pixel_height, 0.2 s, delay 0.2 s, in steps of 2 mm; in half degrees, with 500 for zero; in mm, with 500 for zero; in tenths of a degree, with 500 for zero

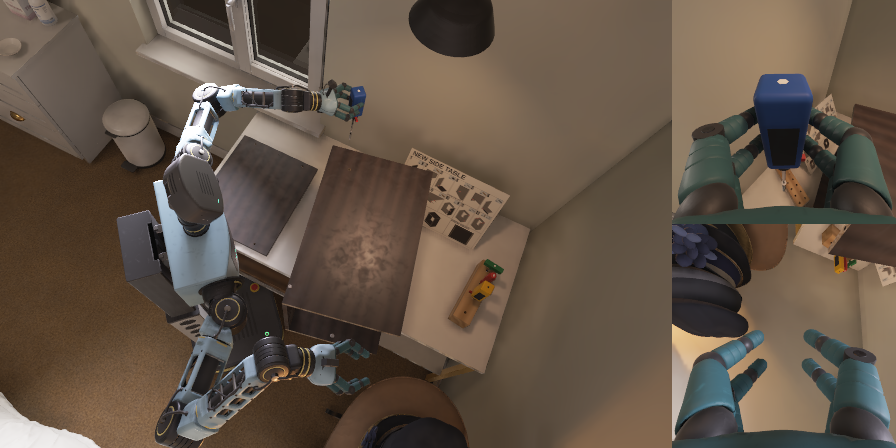R 136 1028 99, 87 50 -2, 3 0 100, 40, tips 18 -28 131, 19 28 131, -19 29 131, -19 -28 131. L 159 1145 941, 93 26 24, 25 1 -97, 34, tips 18 24 130, 19 -26 130, -19 -26 131, -19 25 130. Base. Camera 2448, 7 91 40, 100 -8 0

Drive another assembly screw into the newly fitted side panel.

R358367710500500500501t500499500i500500500m500500500r500500500 L356099700500500500485t500464483i501554455m501554455r501448462 B500500500
